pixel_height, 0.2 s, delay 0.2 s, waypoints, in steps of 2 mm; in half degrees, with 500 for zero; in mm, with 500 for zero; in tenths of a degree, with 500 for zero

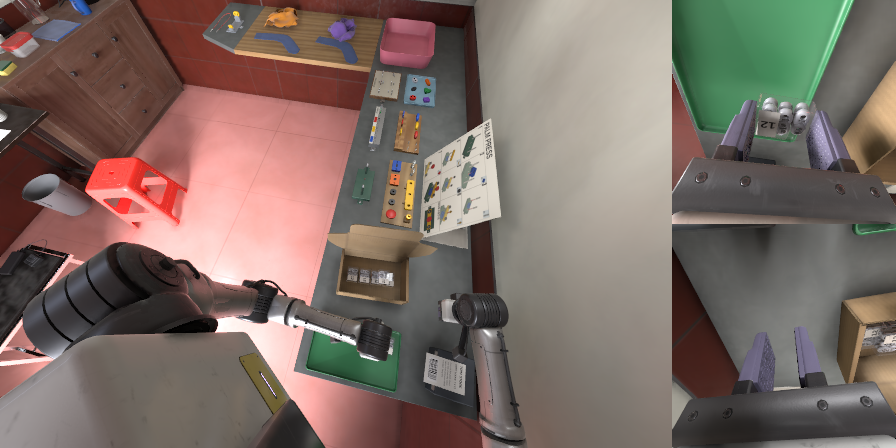R 330 712 39, 1 100 0, -99 1 15, 24. L 104 771 -25, 7 100 -2, 21 0 98, 53. Base. Camera 1629, 0 90 43, 100 0 0

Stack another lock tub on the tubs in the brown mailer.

R447313459500499500500 L372310446501501500496 B500500500
